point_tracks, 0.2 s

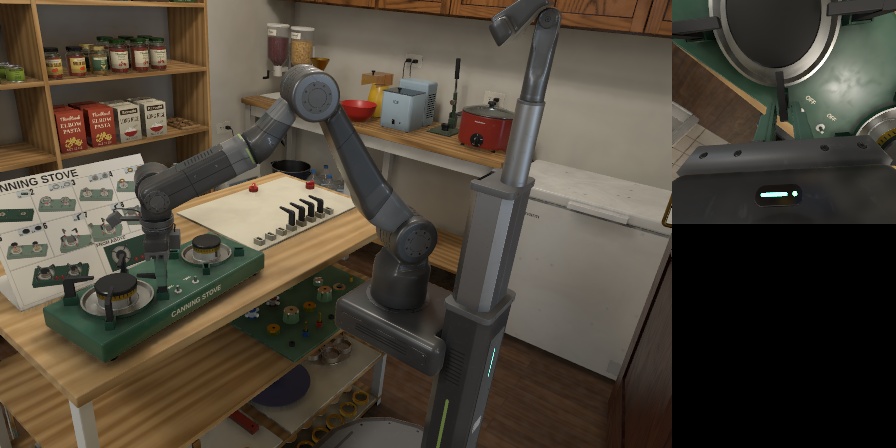R -390 120 1152, -7 90 42, -21 -43 88, 19. Base. Camera 732, 7 -91 -42
0: (156.8, 228.1, 1.101)
1: (160.1, 281.0, 1.134)
2: (161.7, 271.9, 1.169)
base: (0.000, 0.000, 0.000)

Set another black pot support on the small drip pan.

0: (156.7, 217.1, 1.092)
1: (160.0, 270.7, 1.125)
2: (161.7, 261.8, 1.160)
